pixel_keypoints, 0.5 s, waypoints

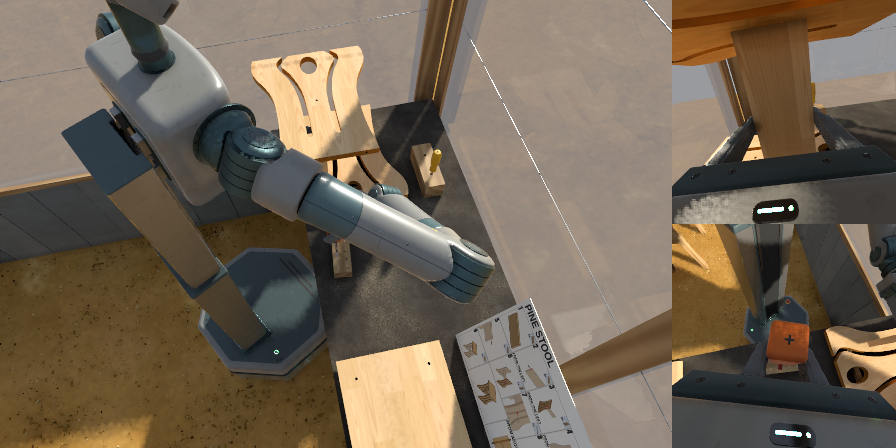R -16 23 1308, -53 33 78, 16 -87 47, 42. L -53 -287 1539, 98 -17 8, 19 85 -48, 100. Base. Camera 2099, -5 -48 -88

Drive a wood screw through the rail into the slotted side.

R527454442501483453507461449 L451388511487397512481361506 B500500500
